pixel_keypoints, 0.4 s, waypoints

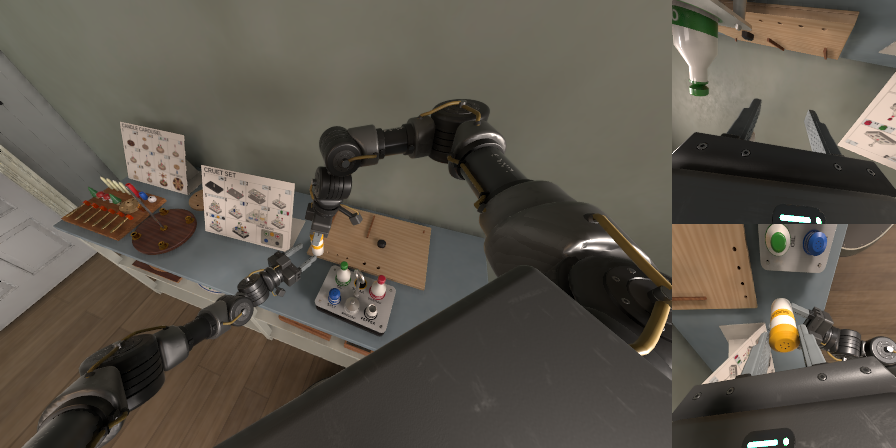R -56 34 674, -23 61 76, -11 76 -64, 38. L -105 100 794, 67 -46 58, -74 -52 44, 62. Base. Camera 814, 0 -65 -76

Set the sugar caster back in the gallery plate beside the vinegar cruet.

R525486477511517469514538477 L441571500 B500500500
